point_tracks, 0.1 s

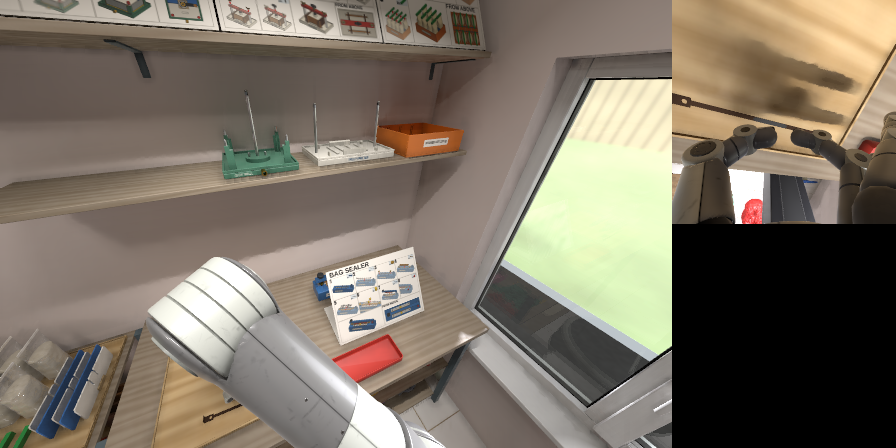R -260 517 722, 10 80 59, 78 -43 45, 16, tips 0 -21 158, 30 125 157, 0 18 160, -30 125 157. Base. Camera 885, 0 -85 -53
0: (241.5, 368.0, 0.651)
1: (249.2, 387.6, 0.714)
2: (259.7, 379.3, 0.730)
3: (0.000, -0.021, 0.158)
4: (0.030, 0.125, 0.157)
5: (0.000, 0.018, 0.160)
6: (-0.030, 0.125, 0.157)
base: (0.000, 0.000, 0.000)

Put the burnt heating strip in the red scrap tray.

0: (235.6, 371.8, 0.643)
1: (244.0, 391.4, 0.706)
2: (253.2, 380.5, 0.728)
5: (0.000, 0.019, 0.160)
